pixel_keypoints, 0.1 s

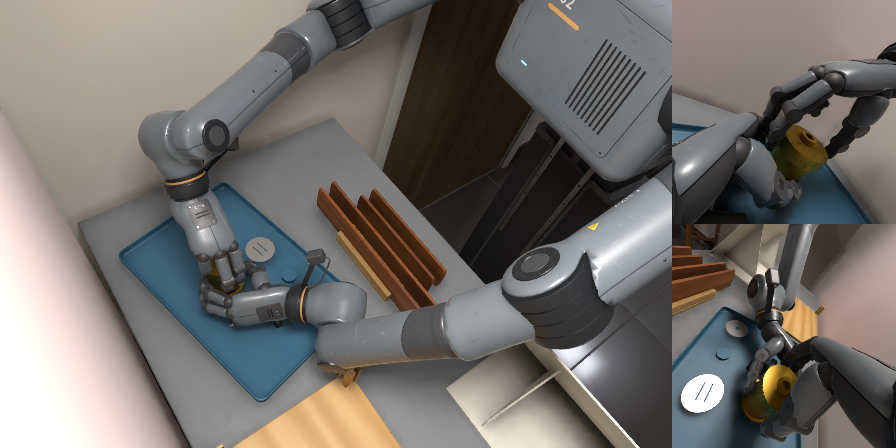R -190 57 827, -13 55 82, 50 75 -43, 78, tips 17 -1 123, 28 94 125, 6 93 124, -13 40 67. L -193 87 866, -63 -42 65, 77 -48 43, 48, tips 17 -14 124, 26 -78 124, 6 -79 125, -14 -43 57. Base. Camera 832, 12 -56 -82

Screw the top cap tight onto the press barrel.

R380489497363523490408579506t499499500i500500500m500500500r500500500 L425630500402562497375585504t506459488i499521495m500522493r500500500 B500500500
